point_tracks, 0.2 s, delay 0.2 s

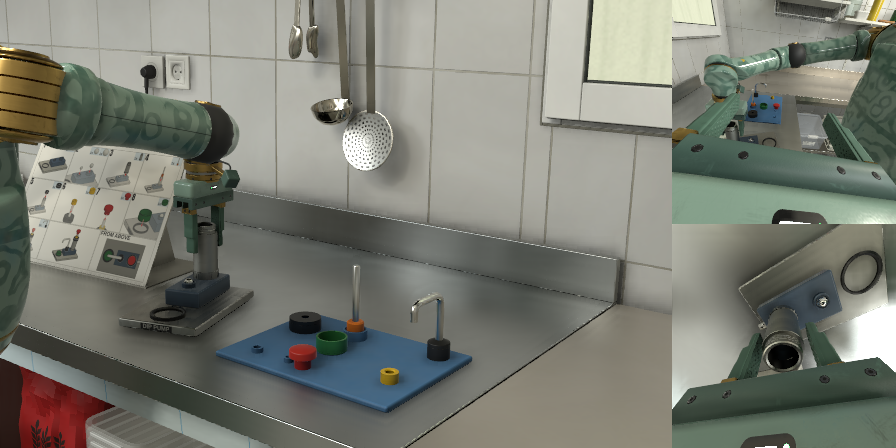R -241 34 1655, -1 97 24, -56 19 -80, 56. L -496 -195 1589, 80 22 -57, -61 30 -74, 110. Base. Camera 546, 1 -97 -24
0: (202.5, 177.3, 1.626)
1: (217.7, 237.5, 1.685)
2: (189.5, 245.9, 1.624)
10: (13.0, 102.7, 1.656)
11: (21.6, 120.4, 1.541)
12: (83.4, 105.1, 1.636)
base: (0.000, 0.000, 0.000)

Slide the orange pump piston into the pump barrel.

0: (201.9, 157.2, 1.617)
1: (216.9, 218.5, 1.676)
2: (190.1, 226.4, 1.613)
10: (13.0, 102.7, 1.656)
11: (21.6, 120.4, 1.540)
12: (83.4, 105.1, 1.636)
base: (0.000, 0.000, 0.001)
